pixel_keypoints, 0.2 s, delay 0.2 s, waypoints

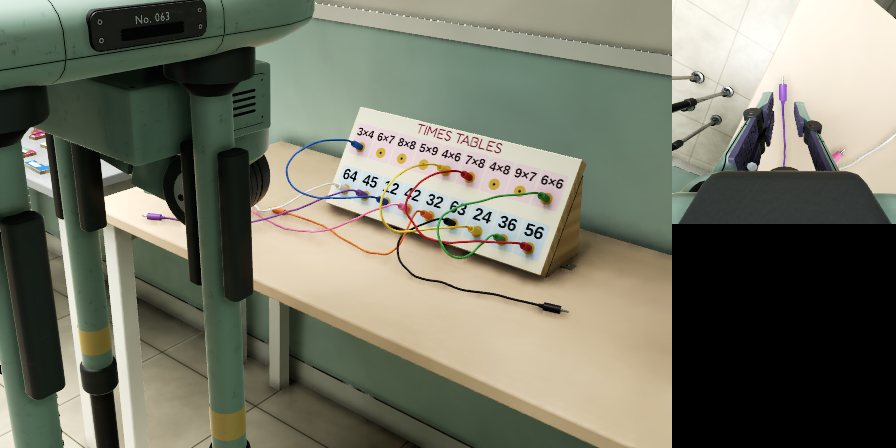R -354 -81 1538, -22 88 43, 17 -39 90, 26. Base. Camera 636, 3 -92 -40

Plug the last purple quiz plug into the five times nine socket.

R333393513322479513331468512 B500500500
